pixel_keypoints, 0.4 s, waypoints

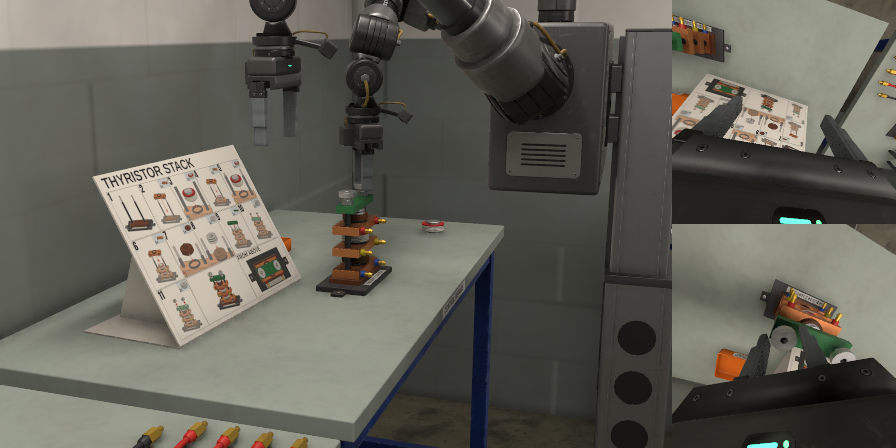R 53 -82 1715, 0 97 22, 27 21 -94, 41. L -95 -143 1367, 1 98 22, -32 21 -92, 110. Base. Camera 487, 0 -98 -22

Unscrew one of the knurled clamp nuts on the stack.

R526348500522434496528440505 L438250500 B500500500
